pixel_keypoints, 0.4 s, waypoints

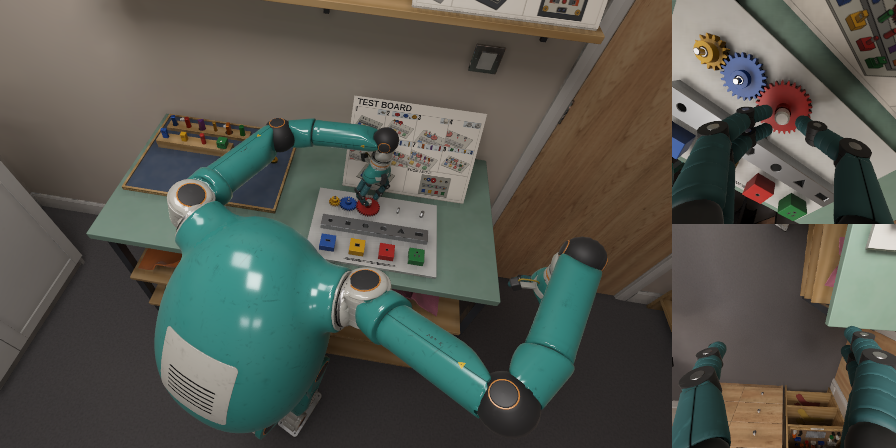R 428 198 894, -6 60 80, 3 -80 60, 126, tips 0 -75 146, 12 74 147, -12 74 147. L 111 -84 1268, -11 62 77, 88 -30 37, 25, tips 0 21 145, 12 -21 146, -12 -20 147. Base. Camera 1824, 5 -60 -80

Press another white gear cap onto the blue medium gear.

R713592500i500500500m500500500 L531386460530429462520434464t500500500i500499500m500500500
